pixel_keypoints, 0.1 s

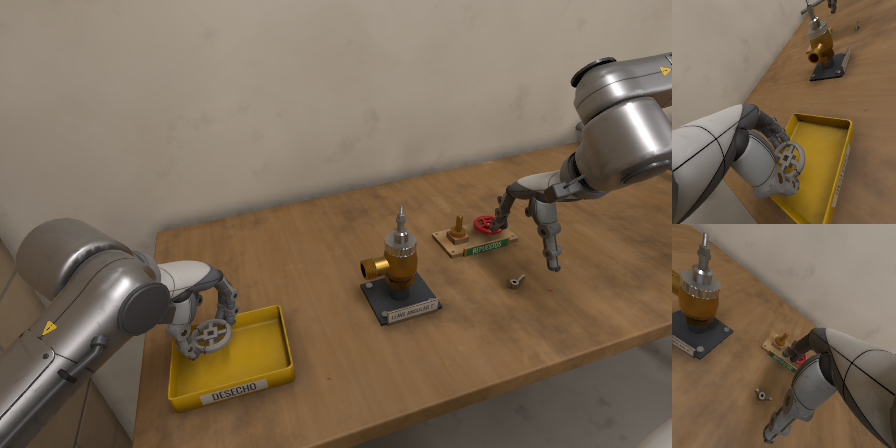R 300 29 659, 7 83 55, -31 -51 80, 104, tips 9 -10 133, 26 110 136, 6 112 135, -11 43 71. L -179 154 583, 7 83 55, -39 53 -75, 52, tips 13 -16 134, 26 -85 135, 7 -85 135, -11 -46 61. Base. Camera 510, -7 -83 -55

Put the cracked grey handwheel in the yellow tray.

R698425499708557501662496497t501504501i500500500m500496500r500500500 L353565504362684514386641494t500490499i499504500m500504499r500501500 B500500500
